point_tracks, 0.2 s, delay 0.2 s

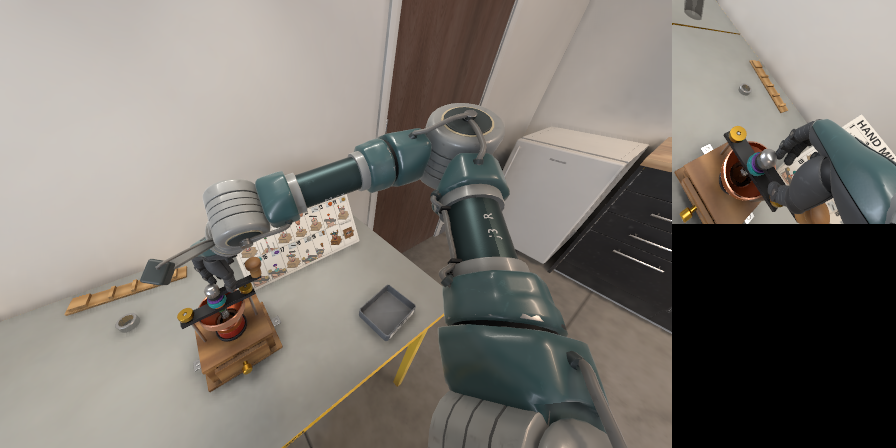R -226 114 446, 0 79 62, -85 -33 41, 29, tips 15 25 124, 24 68 125, 6 69 125, -10 41 66, -21 39 60. Base. Camera 586, 0 -79 -61
0: (199.2, 234.9, 0.372)
1: (229.6, 285.8, 0.436)
2: (213.9, 275.2, 0.457)
3: (0.015, 0.025, 0.124)
4: (0.024, 0.068, 0.125)
5: (0.006, 0.069, 0.125)
6: (-0.010, 0.041, 0.066)
7: (-0.021, 0.039, 0.060)
base: (0.000, 0.000, 0.000)

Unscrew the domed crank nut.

0: (181.5, 241.8, 0.357)
1: (215.9, 293.2, 0.421)
2: (200.4, 282.1, 0.441)
3: (0.015, 0.026, 0.124)
5: (0.006, 0.068, 0.124)
base: (0.000, 0.000, 0.002)
